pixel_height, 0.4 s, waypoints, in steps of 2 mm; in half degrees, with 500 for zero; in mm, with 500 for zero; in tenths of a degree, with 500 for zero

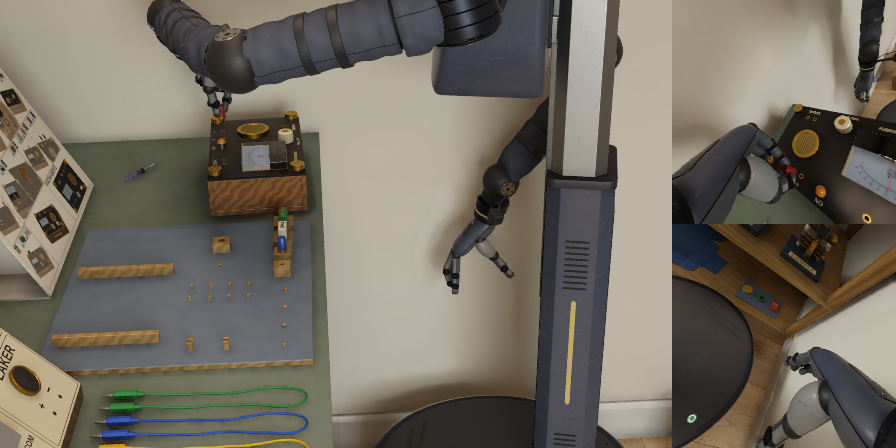R 260 1126 2025, 33 94 -4, -93 33 12, 96, tips 15 -12 123, 21 106 124, 4 106 125, -13 107 122, -28 104 102. L -237 698 1939, 1 100 -1, -47 0 -88, 1, tips 15 -36 124, 16 -59 125, 7 -45 63, -10 -43 56, -22 -41 51. Base. Camera 1658, -2 44 90, 100 4 0

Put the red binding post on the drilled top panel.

R481279267500500500500t500500500i500500500r500500500 L219117469501499501499t502485494i502516494m500501500r500501500l501501500 B500500500
